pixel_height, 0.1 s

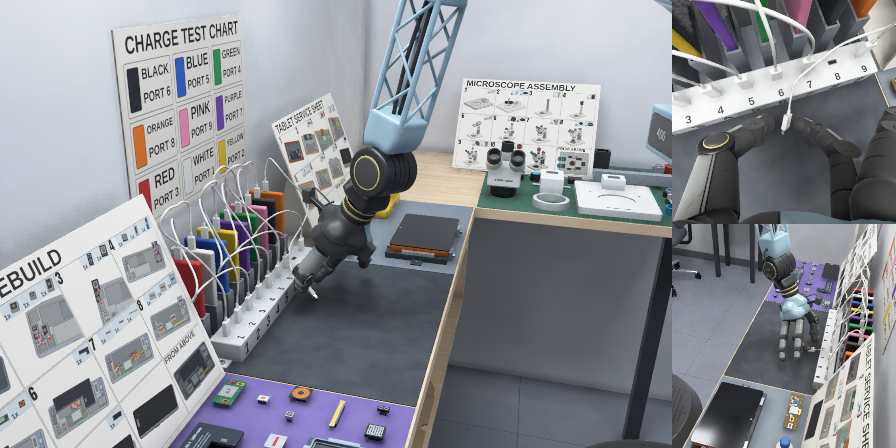R -39 526 1087, -43 85 32, 59 -1 81, 25, tips 0 -25 176, 30 125 157, 0 23 178, -30 124 157. Base. Camera 574, 0 36 93, 100 -1 0

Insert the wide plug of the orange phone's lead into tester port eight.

R312276049494503496501t500500500i500500500m500500500 B500500500
